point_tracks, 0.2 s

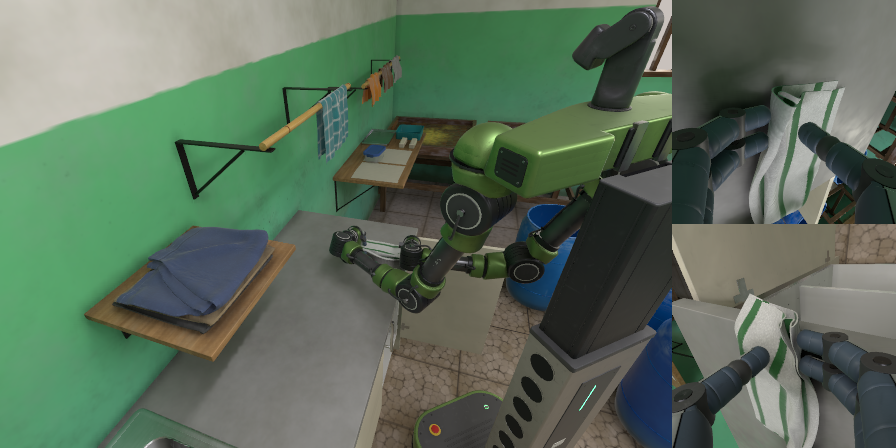R 294 131 1389, 10 37 93, -26 91 -33, 22, tips 0 -20 145, 12 18 147, -12 19 147. L 116 102 1449, 36 41 84, 26 -91 33, 22, tips 0 20 145, 12 -19 147, -12 -19 147. Base. Camera 1838, -5 -83 -56
0: (410.3, 246.2, 1.278)
1: (408.1, 250.4, 1.396)
2: (406.2, 260.0, 1.382)
3: (0.000, -0.020, 0.145)
4: (0.012, 0.018, 0.147)
5: (-0.012, 0.019, 0.147)
10: (353.3, 236.3, 1.348)
11: (363.4, 242.4, 1.456)
12: (361.1, 251.5, 1.442)
13: (0.000, 0.020, 0.145)
14: (0.012, -0.019, 0.147)
15: (-0.012, -0.019, 0.147)
base: (0.000, 0.000, 0.000)

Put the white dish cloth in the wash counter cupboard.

0: (410.6, 245.1, 1.280)
1: (408.6, 248.4, 1.400)
2: (406.3, 259.9, 1.383)
3: (0.000, -0.026, 0.145)
4: (0.012, 0.024, 0.147)
5: (-0.012, 0.024, 0.147)
10: (353.5, 235.2, 1.350)
11: (363.8, 240.6, 1.459)
12: (361.1, 251.4, 1.442)
13: (0.000, 0.026, 0.146)
14: (0.012, -0.024, 0.147)
15: (-0.012, -0.024, 0.147)
